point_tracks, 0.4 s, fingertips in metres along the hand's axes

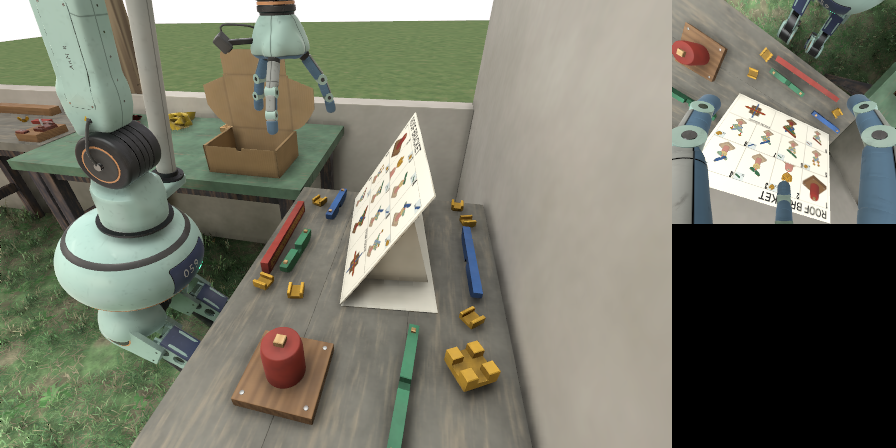R -88 -204 608, 3 82 57, 18 -57 80, 142, tips 0 -82 147, 71 41 147, -71 41 147. Base. Camera 527, -3 -82 -57
0: (278.3, 34.1, 0.539)
1: (271.6, 124.7, 0.542)
2: (298.4, 97.9, 0.673)
3 thumb: (0.000, -0.082, 0.147)
4 index: (0.071, 0.041, 0.147)
5 middle: (-0.071, 0.041, 0.147)
base: (0.000, 0.000, 0.000)

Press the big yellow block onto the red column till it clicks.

0: (278.0, 34.2, 0.538)
1: (271.2, 125.0, 0.542)
2: (298.2, 98.0, 0.672)
base: (0.015, -0.063, -0.018)
